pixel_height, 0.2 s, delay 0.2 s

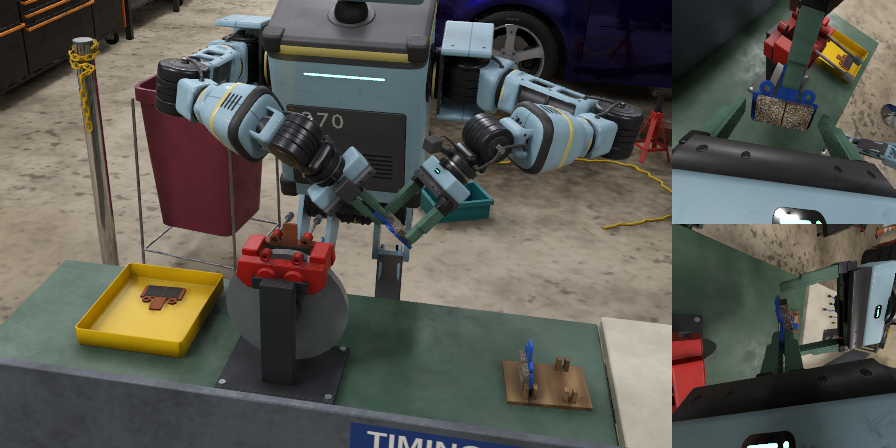R 88 623 1242, 68 71 16, 69 -70 17, 5. L 133 642 1254, -69 70 -19, -26 1 97, 102. Base. Camera 932, 1 46 89, 100 -2 0

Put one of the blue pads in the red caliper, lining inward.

R374211315498495502495 L428209312496515494500 B500500500
